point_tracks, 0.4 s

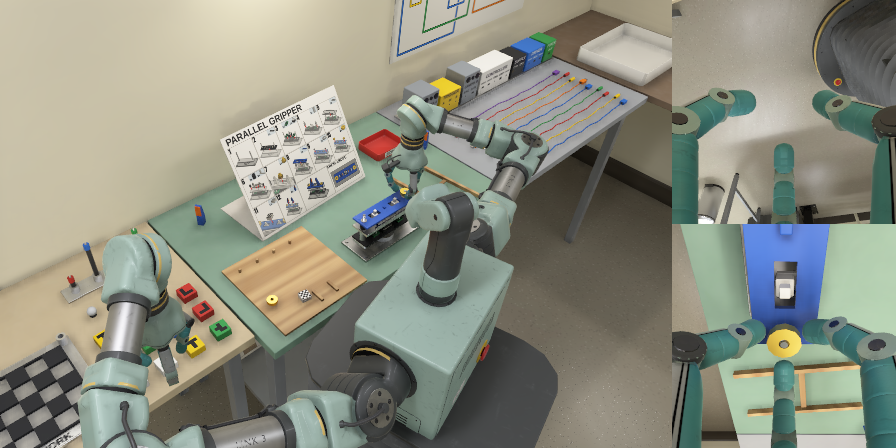R 191 -96 1597, -3 73 68, -21 -67 71, 34, tips 0 -25 146, 21 13 147, -22 12 146. L -284 228 971, -3 74 67, 55 -55 63, 50, tips 0 33 147, 29 -16 147, -29 -17 146. Base. Camera 1130, 3 -74 -67
0: (409.4, 152.3, 1.515)
1: (407.4, 194.1, 1.578)
2: (401.5, 181.9, 1.616)
3: (0.000, -0.025, 0.146)
4: (0.021, 0.013, 0.147)
5: (-0.022, 0.012, 0.146)
10: (151.6, 314.2, 0.890)
11: (180.0, 345.3, 0.993)
12: (149.3, 374.8, 0.949)
13: (0.000, 0.033, 0.147)
14: (0.029, -0.016, 0.147)
15: (-0.029, -0.017, 0.146)
base: (0.000, 0.000, 0.000)

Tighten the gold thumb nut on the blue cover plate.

0: (409.3, 152.9, 1.517)
1: (407.1, 194.0, 1.581)
2: (401.7, 183.3, 1.615)
3: (0.000, -0.021, 0.146)
4: (0.018, 0.011, 0.147)
5: (-0.018, 0.010, 0.146)
10: (151.5, 314.2, 0.890)
11: (180.0, 345.2, 0.993)
12: (149.2, 374.8, 0.949)
